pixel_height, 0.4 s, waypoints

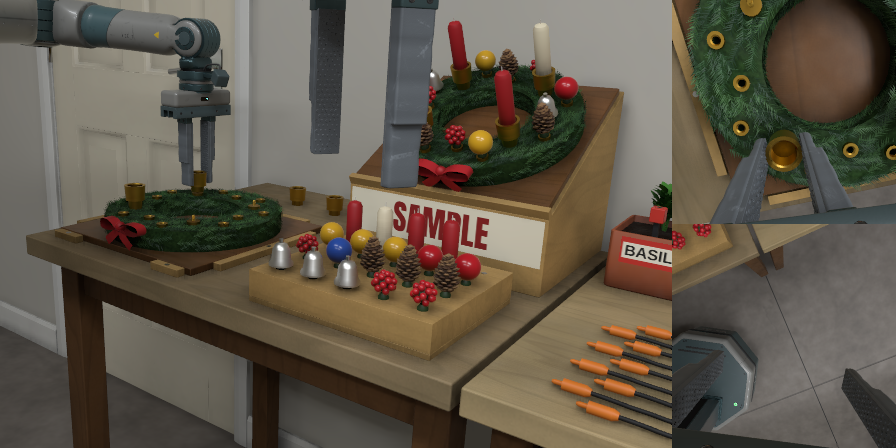R 21 89 537, 0 100 0, 39 0 -92, 128. L -256 278 1312, 0 100 0, -65 0 -76, 34. Base. Camera 358, 1 26 96, 100 -4 0

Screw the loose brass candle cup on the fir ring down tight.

R357152269500500500500 L196177080500609500490 B500500500
